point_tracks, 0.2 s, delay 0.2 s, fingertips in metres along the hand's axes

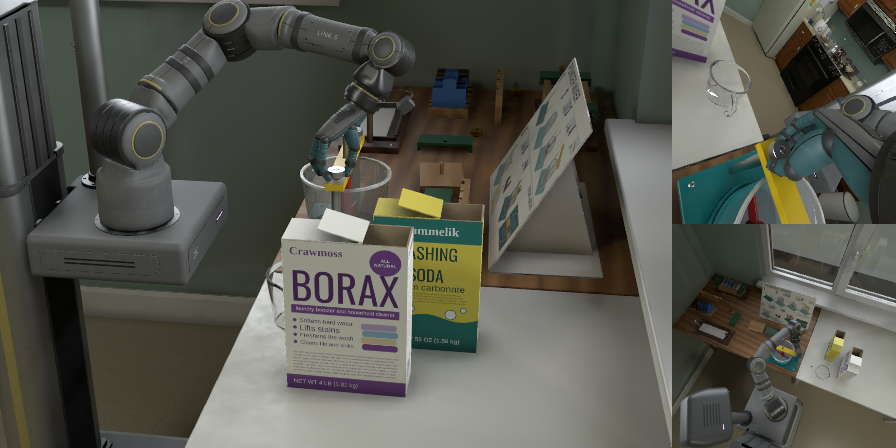R 1 -86 1717, 2 91 42, -93 17 -33, 21, tips 12 22 104, 18 57 105, 3 56 104. Base. Camera 821, -1 -91 -42
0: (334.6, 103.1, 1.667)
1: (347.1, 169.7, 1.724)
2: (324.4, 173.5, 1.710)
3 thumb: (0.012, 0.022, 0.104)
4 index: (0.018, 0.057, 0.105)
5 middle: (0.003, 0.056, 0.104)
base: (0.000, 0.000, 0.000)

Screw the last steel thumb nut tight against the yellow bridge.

0: (334.3, 102.3, 1.665)
1: (345.3, 167.9, 1.727)
2: (325.5, 174.0, 1.704)
3 thumb: (0.012, 0.021, 0.104)
4 index: (0.018, 0.058, 0.105)
5 middle: (0.003, 0.057, 0.105)
